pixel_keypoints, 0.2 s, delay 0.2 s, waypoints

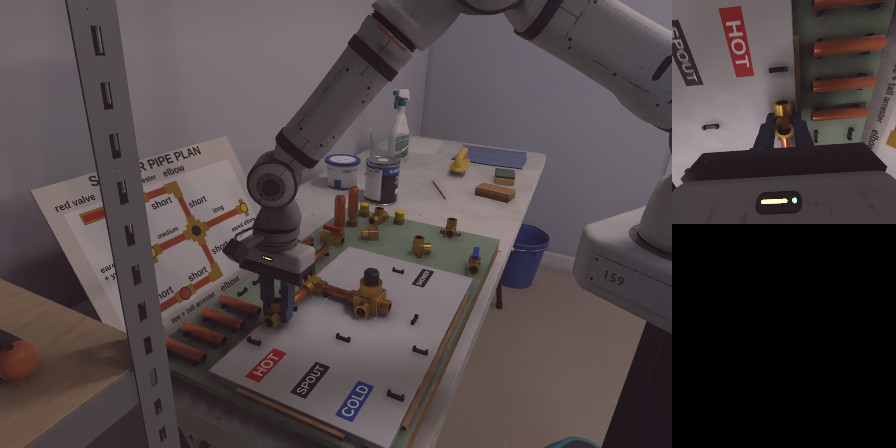R -94 140 757, -3 91 40, -89 -21 41, 23. Base. Camera 509, 3 -91 -40

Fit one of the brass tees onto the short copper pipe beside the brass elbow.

R442527506449629512438624500 B500500500
